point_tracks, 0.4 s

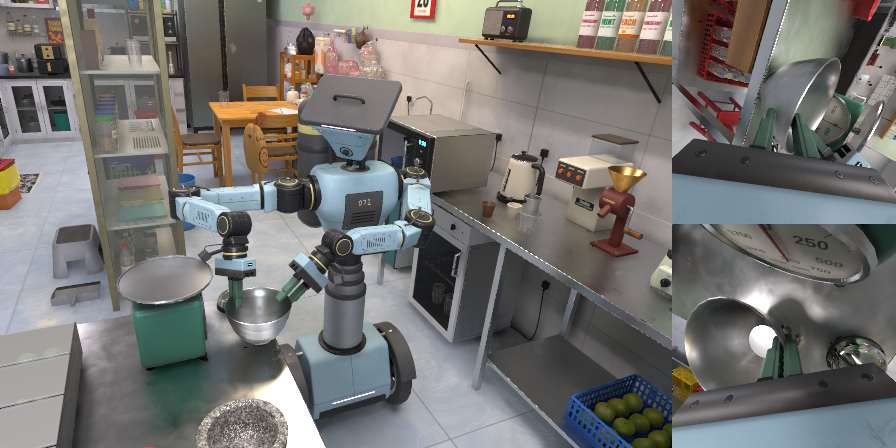R -263 209 1228, 1 100 5, -79 -2 61, 3. L -137 202 1236, -68 71 -17, -46 -60 -66, 24. Camera 780, 4 -91 -41
0: (234.0, 257.0, 1.223)
1: (237.9, 302.9, 1.221)
2: (232.1, 301.8, 1.235)
10: (314.3, 266.0, 1.256)
11: (278.8, 295.0, 1.221)
12: (287.6, 303.1, 1.250)

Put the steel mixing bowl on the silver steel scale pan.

0: (234.1, 257.7, 1.223)
1: (237.3, 303.5, 1.223)
2: (232.3, 302.5, 1.236)
10: (314.3, 266.0, 1.256)
11: (280.3, 296.4, 1.226)
12: (286.2, 301.8, 1.245)
